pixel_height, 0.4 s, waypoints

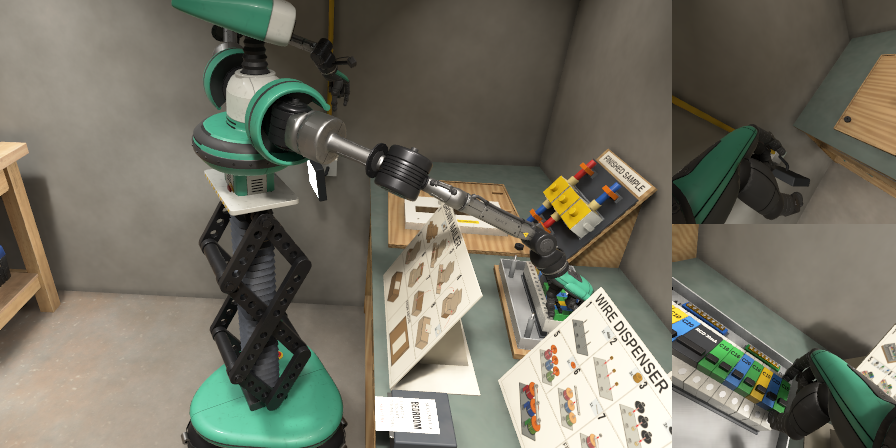R 553 731 899, 0 100 0, 99 0 -17, 26, tips 15 18 124, 15 73 126, 6 45 62, -10 43 56, -22 41 51. L 28 489 1724, 1 100 0, -48 0 -87, 38, tips 15 -10 124, 16 -83 126, 7 -44 74, -10 -41 66, -21 -39 59. Base. Camera 826, 1 49 87, 100 -3 0

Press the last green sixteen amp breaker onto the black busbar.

R565310101500500500502t500498500i500501500m500500500r500500500l501499501 L339104337500500500501t499500500i500499500m500500500r500500500l501500500 B500500500
